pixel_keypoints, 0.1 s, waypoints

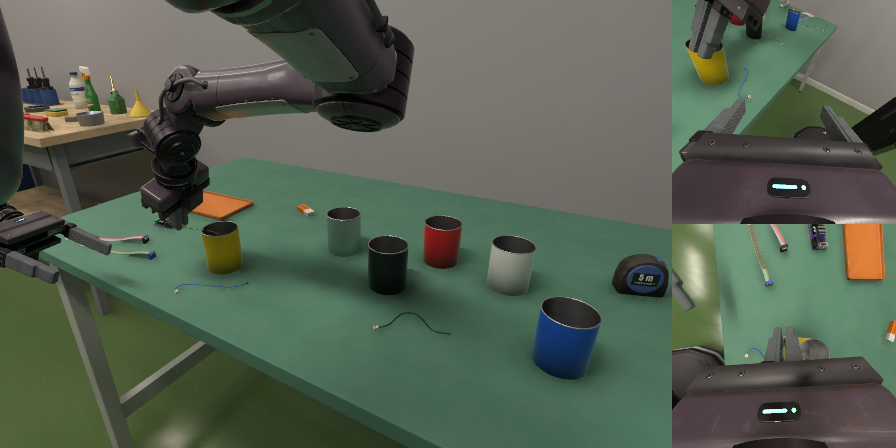R -293 -6 791, -23 60 76, 51 -59 62, 5. L -412 57 677, 92 40 -2, -14 28 -95, 110. Camera 421, -3 -91 -41

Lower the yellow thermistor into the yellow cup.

R340431503339501504346492500 L176508500212576500270532500
